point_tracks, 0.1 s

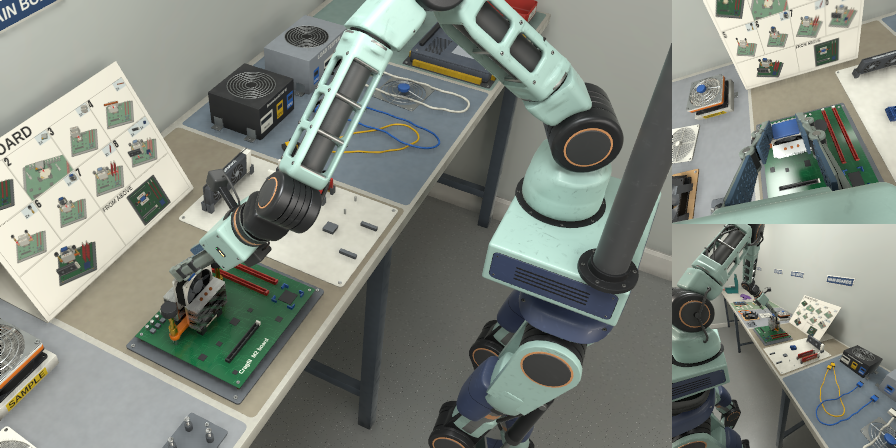R -230 58 1173, -60 31 74, 49 -59 64, 42. Base. Camera 1008, 2 -73 -68
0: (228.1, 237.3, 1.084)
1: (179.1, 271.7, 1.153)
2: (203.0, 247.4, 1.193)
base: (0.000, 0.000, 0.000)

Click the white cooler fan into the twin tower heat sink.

0: (228.8, 243.1, 1.092)
1: (182.6, 274.4, 1.165)
2: (201.5, 255.0, 1.197)
